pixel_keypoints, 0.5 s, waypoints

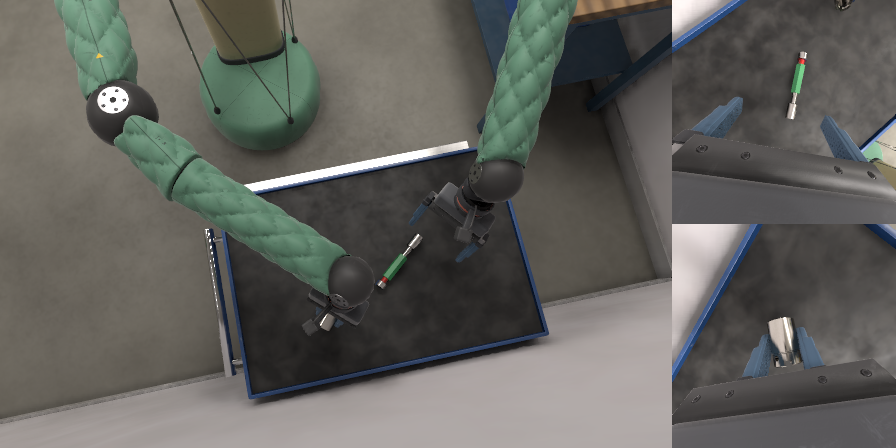R -14 197 982, -18 47 87, -86 -50 9, 35. L 211 28 944, -30 52 80, -78 -62 12, 110. Camera 2016, 0 -19 -98

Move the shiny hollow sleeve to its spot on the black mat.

R510599549505650526486637525 L631471500
